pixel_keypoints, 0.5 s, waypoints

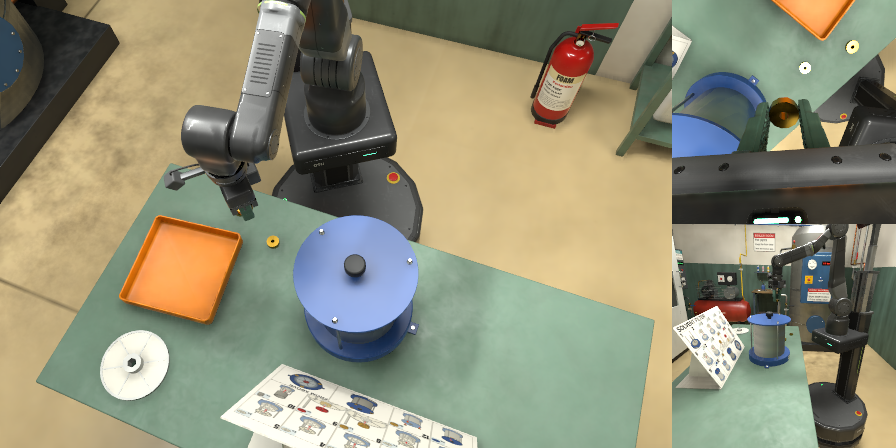R -170 -33 1013, 7 45 89, -41 -80 44, 29. Base. Camera 1170, -6 -45 -89

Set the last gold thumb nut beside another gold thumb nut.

R373413663386470651391448644 B500500500
